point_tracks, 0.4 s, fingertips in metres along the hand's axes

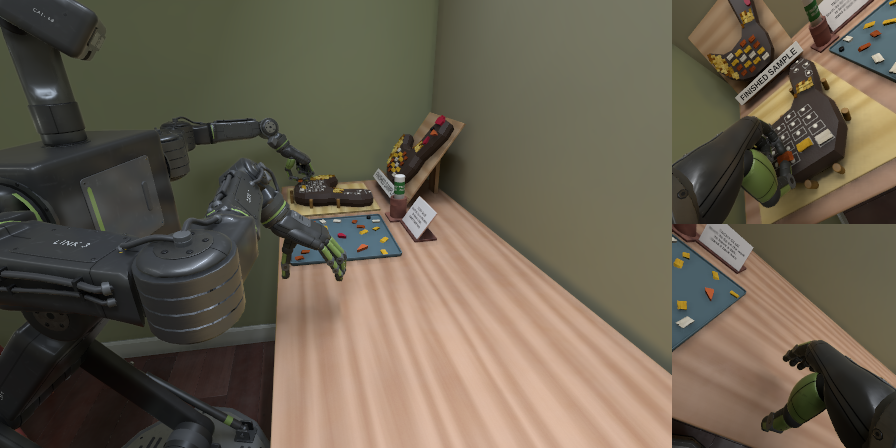R -48 94 708, 3 91 41, 100 -6 5, 88, tips 15 -5 124, 21 98 125, 4 98 126, -12 99 122, -28 99 105. L -130 -156 1318, 2 91 42, -99 6 -10, 3, tips 18 -34 106, 19 -59 108, 7 -45 64, -10 -41 58, -21 -41 53. Base. Camera 461, -4 -91 -41
0: (307.0, 214.4, 0.659)
1: (283.6, 271.8, 0.705)
2: (338.0, 268.2, 0.711)
3 thumb: (0.015, -0.005, 0.124)
4 index: (0.021, 0.098, 0.125)
5 middle: (0.004, 0.098, 0.126)
6 ring: (-0.012, 0.099, 0.122)
7 little: (-0.028, 0.099, 0.105)
10: (297.9, 148.7, 1.268)
11: (296.7, 181.1, 1.317)
12: (303.0, 180.7, 1.319)
13 thumb: (0.018, -0.034, 0.106)
14 index: (0.019, -0.059, 0.108)
15 middle: (0.007, -0.045, 0.064)
16 ring: (-0.010, -0.041, 0.058)
17 little: (-0.021, -0.041, 0.053)
base: (0.000, 0.000, 0.000)

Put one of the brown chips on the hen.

0: (307.0, 214.4, 0.659)
1: (283.6, 271.7, 0.705)
2: (337.9, 268.1, 0.711)
5 middle: (0.004, 0.099, 0.125)
7 little: (-0.028, 0.100, 0.105)
10: (298.7, 153.2, 1.275)
11: (297.9, 185.3, 1.324)
12: (303.4, 185.0, 1.326)
13 thumb: (0.018, -0.036, 0.104)
14 index: (0.019, -0.055, 0.106)
16 ring: (-0.010, -0.041, 0.057)
17 little: (-0.021, -0.040, 0.053)
